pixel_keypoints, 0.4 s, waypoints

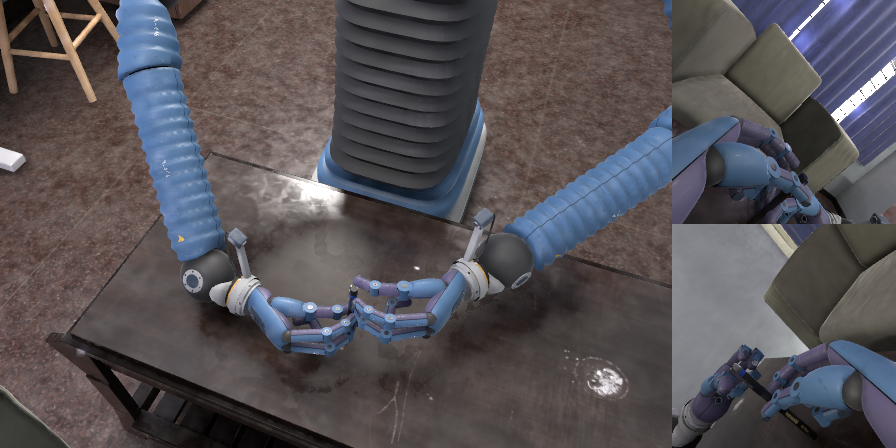R 19 135 836, 99 -7 11, 12 78 -61, 7, tips 15 31 144, 24 53 143, 6 53 142, -9 36 58. L 39 100 789, -99 -11 4, 11 -76 64, 26, tips 15 -21 144, 24 -62 142, 7 -62 142, -9 -31 70. Camera 807, 0 -64 -77

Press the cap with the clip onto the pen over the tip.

R432641499511623496513640502t499511500i498493497m500494497r500499500 L657618465570580468569627463t500501500i500500500m500500500r500500500
